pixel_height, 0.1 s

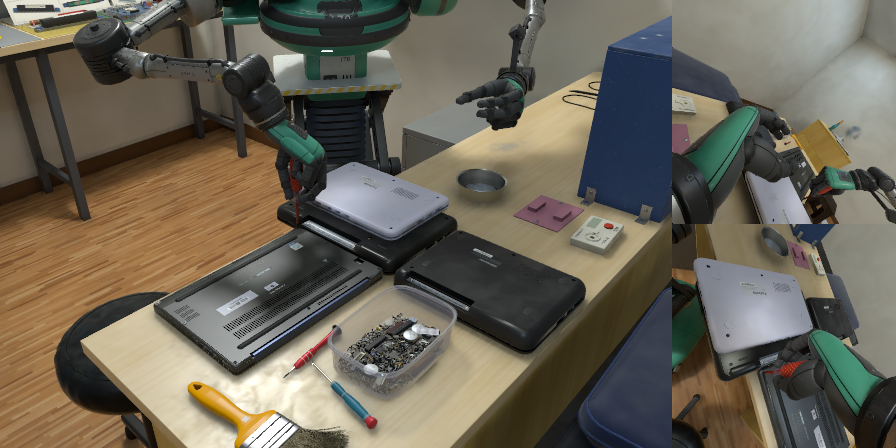R -78 495 936, -17 98 -8, 98 16 -6, 9, tips 13 32 124, 24 56 125, 6 57 125, -10 43 56, -22 42 51. L 239 377 1042, -89 2 -46, -46 3 89, 42, tips 15 -18 124, 23 -75 126, 6 -75 125, -10 -40 66, -21 -39 60. Base. Camera 584, -1 51 86, 100 2 0

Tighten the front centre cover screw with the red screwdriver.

R296196082501513501491t509522492i498491496m500493497r500500500l500500500 L473103207500500500501t500500500i500500500m500500500r500500500l500500500
